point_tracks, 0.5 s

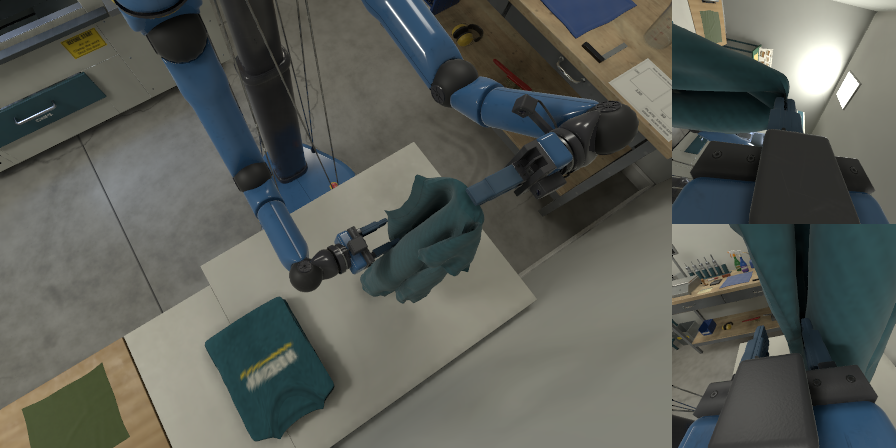R 125 22 887, 86 -41 31, 49 83 -26, 46. L 208 -42 542, -89 45 -5, -8 -26 -96, 2. Base. Camera 1243, 0 -30 -95
0: (344.5, 253.9, 0.850)
1: (379.7, 220.9, 0.896)
2: (394.1, 243.8, 0.879)
10: (546.3, 158.0, 0.548)
11: (478.2, 191.5, 0.531)
12: (473.8, 196.6, 0.553)
base: (0.000, 0.000, 0.000)

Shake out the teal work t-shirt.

0: (344.4, 254.1, 0.851)
1: (379.5, 221.2, 0.897)
2: (394.0, 244.1, 0.880)
10: (546.2, 157.7, 0.548)
11: (477.9, 191.5, 0.532)
12: (473.9, 196.1, 0.551)
